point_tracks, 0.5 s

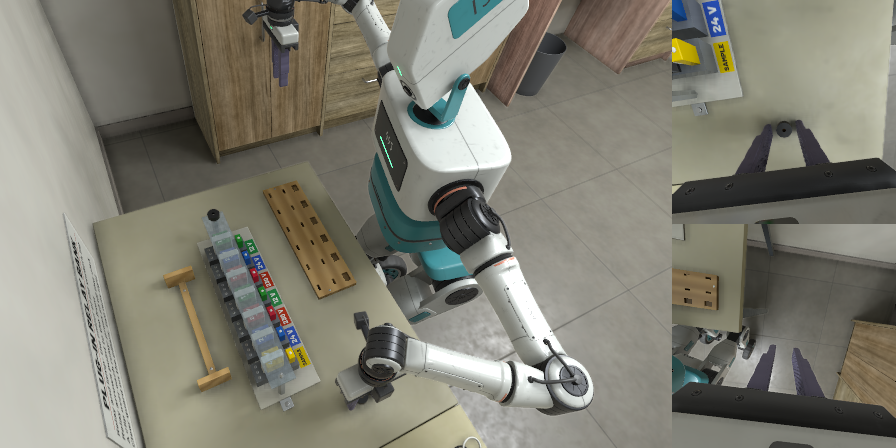R -155 -409 1244, -10 60 79, -45 -74 50, 31. L 53 356 917, -10 60 79, 89 -31 35, 44. Base. Camera 952, 10 -60 -80
0: (279.3, 36.5, 1.149)
1: (282.9, 81.8, 1.231)
2: (276.0, 71.4, 1.257)
10: (370.3, 376.7, 0.822)
11: (374.2, 389.0, 0.928)
12: (347.3, 402.9, 0.906)
base: (0.000, 0.000, 0.000)

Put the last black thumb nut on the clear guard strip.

0: (279.3, 36.6, 1.149)
1: (283.0, 81.9, 1.231)
2: (276.0, 71.5, 1.257)
10: (369.6, 375.5, 0.816)
11: (367.8, 391.0, 0.918)
12: (352.6, 398.9, 0.905)
